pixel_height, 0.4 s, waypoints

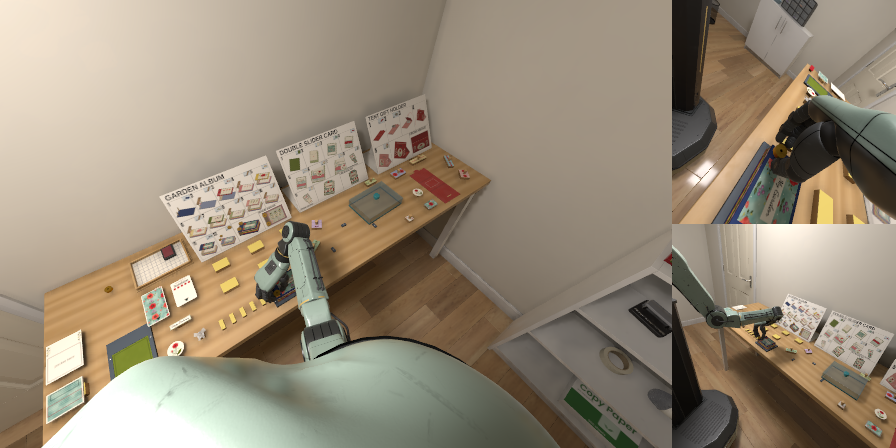R -212 867 368, -3 100 -1, -77 -3 -64, 28, tips 19 32 149, 31 79 150, 8 80 150, -13 49 80. Base. Head 33 52. Camera 928, 0 79 62, 100 0 0

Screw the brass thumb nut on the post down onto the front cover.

R276291059500493498499t500500500i500500500m500500500r500500500 B500500500
